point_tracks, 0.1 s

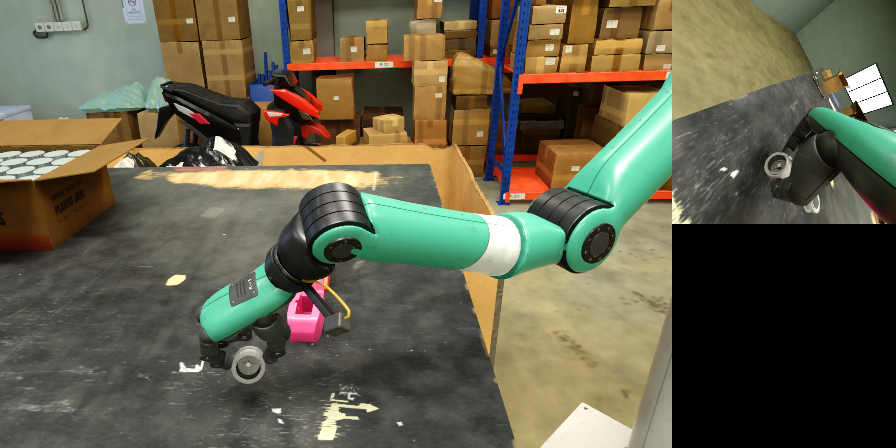R -126 186 678, -2 68 73, -99 9 -11, 25, tips 21 26 153, 23 87 155, 9 56 79. Camera 508, -4 -91 -42
0: (233.6, 308.2, 0.591)
1: (261.4, 353.8, 0.681)
2: (228.9, 357.7, 0.676)
3: (0.021, 0.026, 0.153)
4: (0.023, 0.087, 0.155)
5: (0.009, 0.056, 0.079)

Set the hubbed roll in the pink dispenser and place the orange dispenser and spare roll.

0: (243.0, 288.1, 0.573)
1: (260.8, 328.2, 0.672)
2: (239.3, 332.2, 0.666)
3: (0.022, 0.033, 0.152)
4: (0.023, 0.080, 0.154)
